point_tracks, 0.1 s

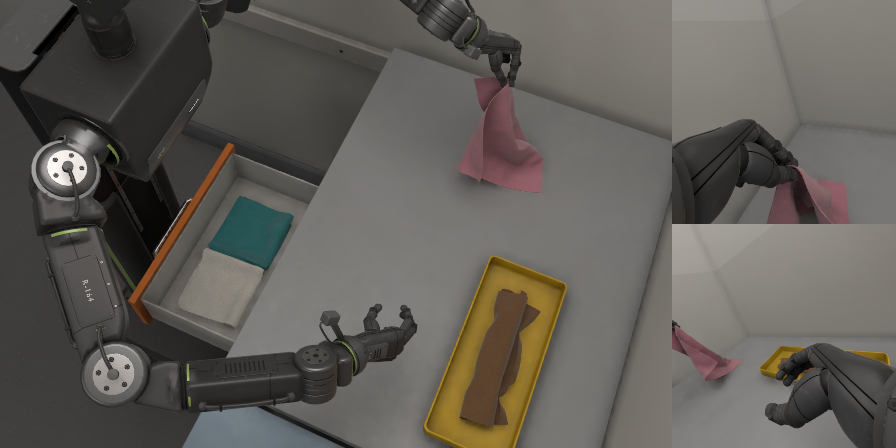R 94 151 1223, 17 -49 86, 98 17 -10, 30, tips 13 18 105, 20 60 105, 6 61 105, -8 34 56, -18 33 50. L 324 -271 1337, 28 71 64, -89 44 -10, 0, tips 12 -32 106, 20 -41 105, 5 -41 107, -8 -36 47, -18 -35 43. Base. Camera 2172, -1 -47 -88
0: (382.0, 355.4, 1.120)
1: (375.4, 307.8, 1.225)
2: (404.2, 313.0, 1.221)
3: (0.013, 0.018, 0.105)
4: (0.020, 0.060, 0.105)
5: (0.006, 0.061, 0.105)
6: (-0.008, 0.034, 0.056)
7: (-0.018, 0.033, 0.050)
10: (498.7, 22.3, 1.260)
11: (502.4, 81.5, 1.336)
12: (511.7, 77.1, 1.338)
13: (0.012, -0.032, 0.106)
14: (0.020, -0.041, 0.105)
15: (0.005, -0.041, 0.107)
16: (-0.008, -0.036, 0.047)
17: (-0.018, -0.035, 0.043)
base: (0.000, 0.000, 0.000)

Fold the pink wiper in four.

0: (381.9, 355.4, 1.120)
1: (375.3, 307.7, 1.225)
2: (404.2, 313.1, 1.220)
7: (-0.018, 0.033, 0.049)
10: (502.5, 19.0, 1.208)
11: (497.0, 79.7, 1.291)
12: (507.3, 76.7, 1.293)
13: (0.013, -0.047, 0.101)
14: (0.018, -0.036, 0.103)
15: (0.005, -0.035, 0.103)
16: (-0.009, -0.035, 0.047)
